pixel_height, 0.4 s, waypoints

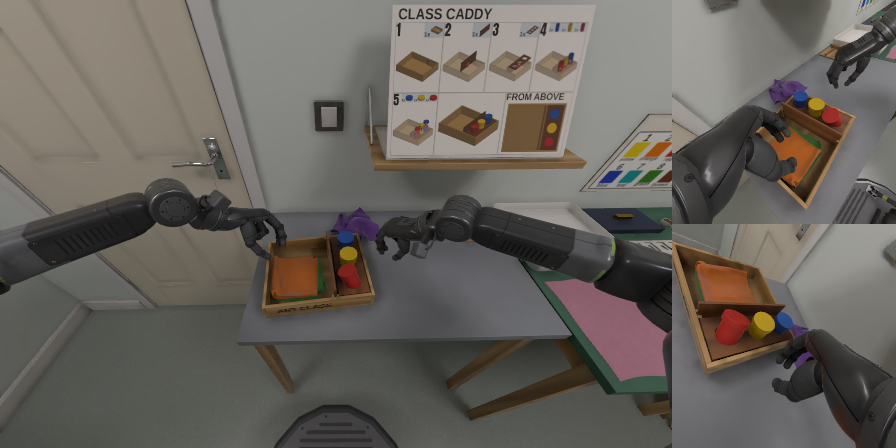R 146 497 400, -3 100 4, -72 -4 69, 22, tips 15 28 125, 24 65 126, 6 65 125, -10 40 66, -21 39 60. L -147 423 353, 40 88 -25, -43 -6 -90, 32, tips 14 -23 124, 24 -71 125, 7 -70 125, -10 -40 66, -21 -39 60. Base. Head 0 42. Camera 611, 0 70 72, 100 0 0

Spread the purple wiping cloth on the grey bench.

R397246085498522500501t500500500i500500500m500500500r500500500l500500500 L282251192492477489499t500500500i500500500m500500500r500500500l500500500 B500500500
